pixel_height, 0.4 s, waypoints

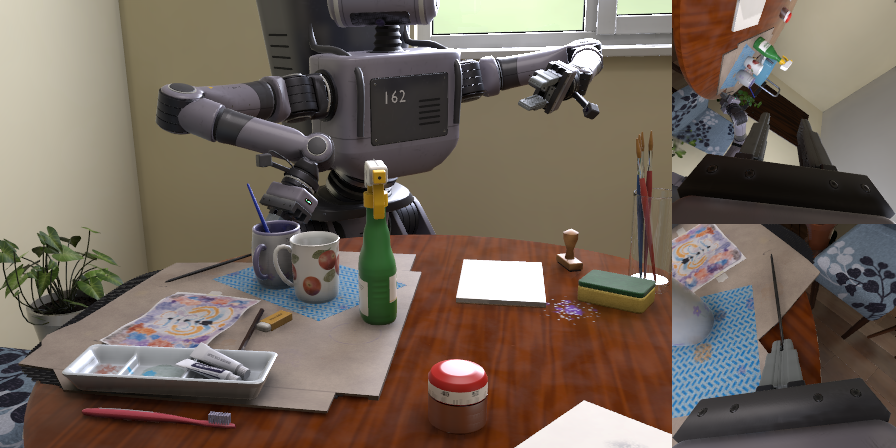R -147 404 1275, -50 73 -46, -67 0 74, 3. L 383 167 1477, -64 3 -77, 32 -90 -30, 40. Camera 425, -1 28 96, 100 3 0

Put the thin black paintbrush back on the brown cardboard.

R262246020501500500511 L531092258
